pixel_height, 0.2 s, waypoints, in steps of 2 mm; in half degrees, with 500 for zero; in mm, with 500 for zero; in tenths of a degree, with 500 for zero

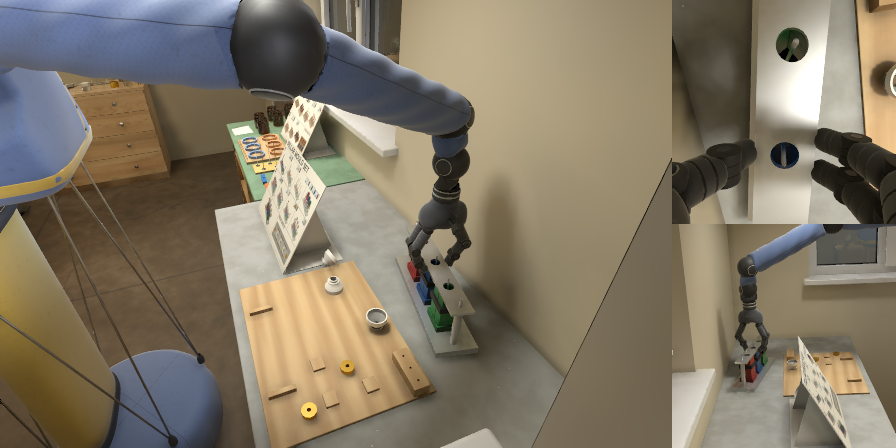R 227 592 731, -2 100 -1, -99 -2 -12, 47, tips 0 -34 176, 15 35 178, -15 35 178. Base. Camera 1471, -2 54 84, 100 4 0

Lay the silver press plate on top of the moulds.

R435260439500500500485t500515496i500487497m500487497 B500500500
